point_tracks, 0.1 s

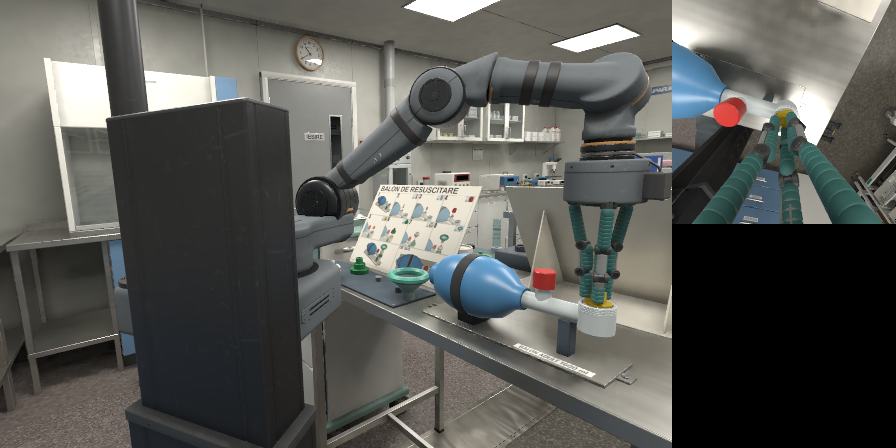R 398 103 546, 4 99 15, 100 -4 4, 12. Base. Camera 1199, -4 -99 -15
0: (601.1, 212.5, 0.528)
1: (585.0, 291.0, 0.545)
2: (605.4, 289.9, 0.546)
base: (0.000, 0.000, 0.000)

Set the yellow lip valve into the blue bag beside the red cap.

0: (600.8, 215.2, 0.528)
1: (585.9, 293.5, 0.545)
2: (604.2, 292.5, 0.547)
